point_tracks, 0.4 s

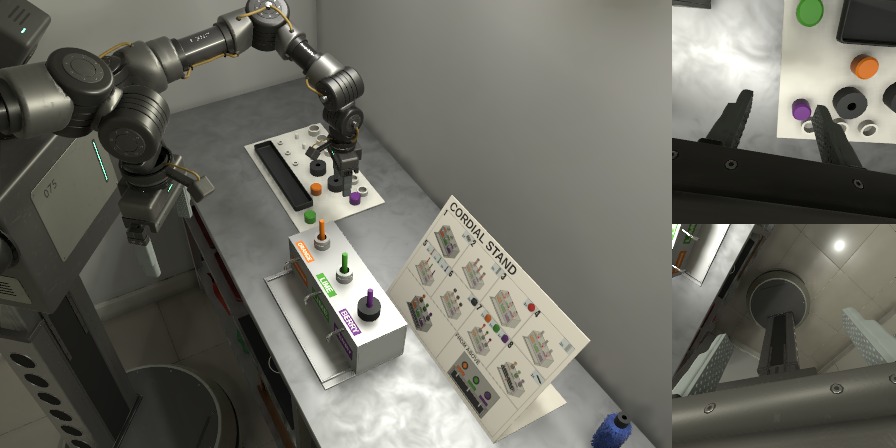R -248 21 897, 0 69 72, -21 70 -68, 110. L 16 -105 1550, 0 69 72, -31 -68 66, 60. Base. Camera 1171, 0 -69 -72
0: (150.0, 176.6, 0.811)
1: (184.4, 207.1, 0.941)
2: (149.3, 270.3, 0.853)
10: (341.6, 145.1, 1.463)
11: (336.3, 172.1, 1.576)
12: (346.2, 192.2, 1.523)
base: (0.000, 0.000, 0.000)

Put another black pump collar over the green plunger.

0: (149.9, 176.7, 0.811)
1: (184.4, 207.3, 0.941)
2: (149.2, 270.4, 0.853)
10: (336.0, 135.6, 1.563)
11: (327.6, 162.8, 1.672)
12: (344.2, 178.9, 1.626)
